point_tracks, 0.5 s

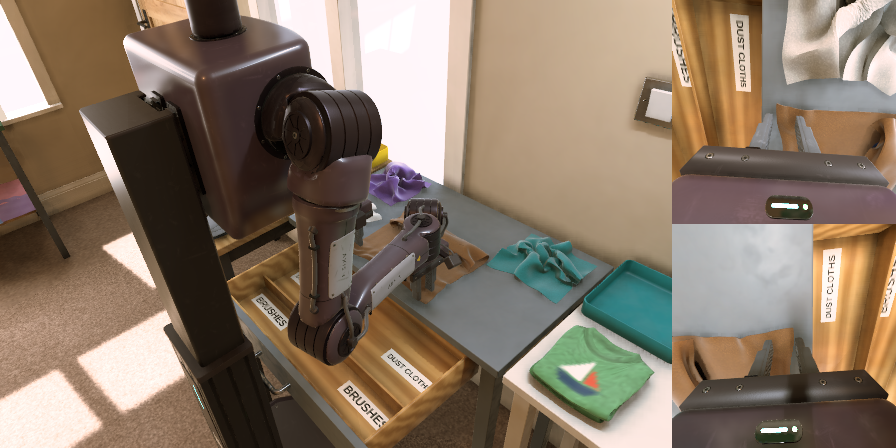R 198 149 1103, 10 80 59, -79 43 -44, 32. L 43 53 1257, 10 80 59, 78 -43 45, 32. Base. Camera 1613, -10 -80 -59
0: (422.6, 248.0, 1.032)
1: (430.3, 283.2, 1.114)
2: (414.2, 294.4, 1.091)
10: (348.0, 205.2, 1.186)
11: (359.4, 238.9, 1.269)
12: (343.9, 247.9, 1.246)
base: (0.000, 0.000, 0.000)

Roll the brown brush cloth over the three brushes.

0: (422.6, 249.7, 1.034)
1: (430.3, 284.7, 1.117)
2: (414.3, 295.8, 1.094)
10: (348.2, 206.8, 1.189)
11: (359.5, 240.3, 1.272)
12: (344.1, 249.3, 1.249)
